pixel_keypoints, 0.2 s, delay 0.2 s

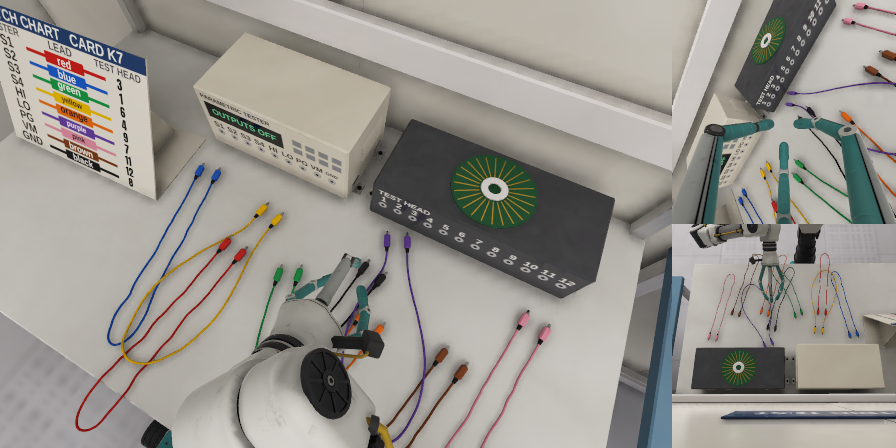R 21 81 563, 35 -27 90, -32 87 38, 35, tips 0 -24 200, 21 12 200, -21 12 200. Base. Camera 724, 0 -45 -89

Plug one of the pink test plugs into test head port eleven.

R510651513544567508530615511t500501500i500500500m500500500 B500500500
